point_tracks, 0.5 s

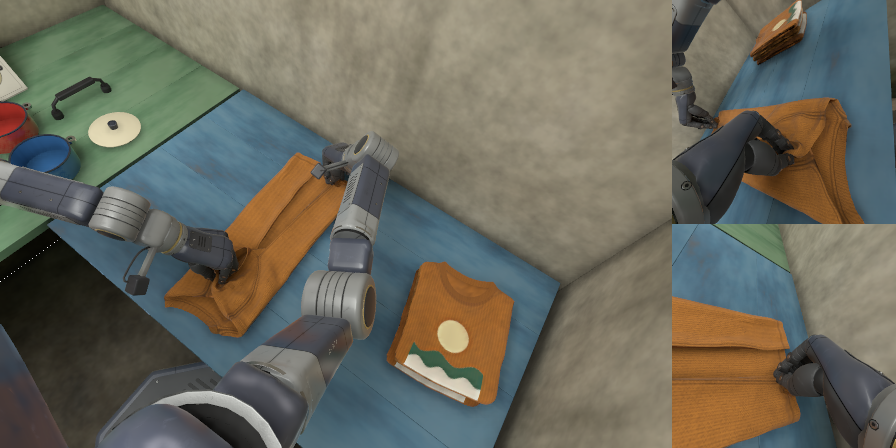R -10 -107 930, -11 52 85, -42 -80 44, 0, tips 15 47 124, 22 51 126, 3 53 126, -13 47 121, -28 49 110. L -234 105 760, -10 53 84, -99 3 -14, 0, tips 15 -38 125, 22 -52 126, 6 -52 126, -12 -47 121, -28 -49 109. Base. Camera 1531, 11 -53 -84
0: (336.4, 145.1, 0.828)
1: (332.7, 182.4, 0.925)
2: (329.3, 176.3, 0.934)
3: (0.015, 0.047, 0.124)
4: (0.022, 0.051, 0.126)
5: (0.003, 0.053, 0.126)
6: (-0.013, 0.047, 0.121)
7: (-0.028, 0.049, 0.110)
10: (206.8, 247.0, 0.659)
11: (212.3, 275.9, 0.759)
12: (222.7, 275.4, 0.762)
13: (0.015, -0.038, 0.125)
14: (0.022, -0.052, 0.126)
15: (0.006, -0.052, 0.126)
16: (-0.012, -0.047, 0.121)
17: (-0.028, -0.049, 0.109)
base: (0.000, 0.000, 0.000)

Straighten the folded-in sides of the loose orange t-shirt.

0: (336.6, 145.1, 0.828)
1: (335.2, 186.6, 0.919)
2: (327.2, 172.1, 0.940)
3: (0.015, 0.025, 0.124)
4: (0.022, 0.068, 0.126)
5: (0.004, 0.070, 0.125)
6: (-0.013, 0.069, 0.122)
7: (-0.029, 0.069, 0.110)
10: (206.8, 247.0, 0.659)
11: (204.8, 276.2, 0.757)
12: (230.1, 275.0, 0.764)
13: (0.015, -0.023, 0.125)
14: (0.021, -0.070, 0.125)
15: (0.005, -0.070, 0.125)
16: (-0.013, -0.070, 0.123)
17: (-0.028, -0.070, 0.110)
